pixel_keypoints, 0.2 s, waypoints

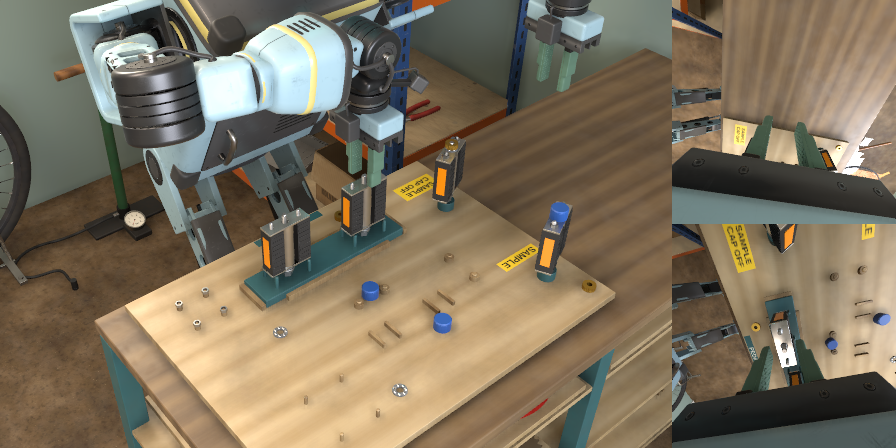R 43 -80 1304, 0 77 64, 63 50 -60, 33. L 349 -235 1388, 0 77 64, 62 50 -60, 32. Base. Camera 1762, 0 -77 -64

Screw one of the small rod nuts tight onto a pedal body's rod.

R529311496 L728170496 B500500500
